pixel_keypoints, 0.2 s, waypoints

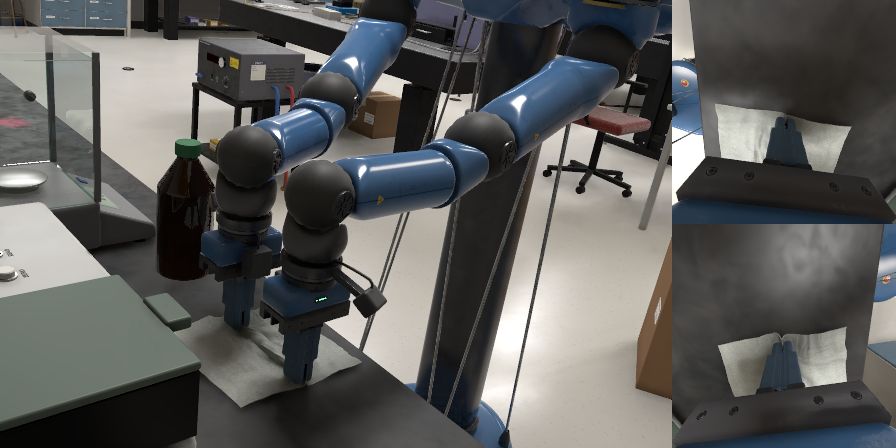R -132 123 922, -12 92 38, 76 -16 62, 2. L -45 173 828, -12 92 38, -77 15 -62, 2. Camera 492, 12 -92 -38

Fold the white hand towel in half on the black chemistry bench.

R408495493388624485405619489 L472562491448703483466697487
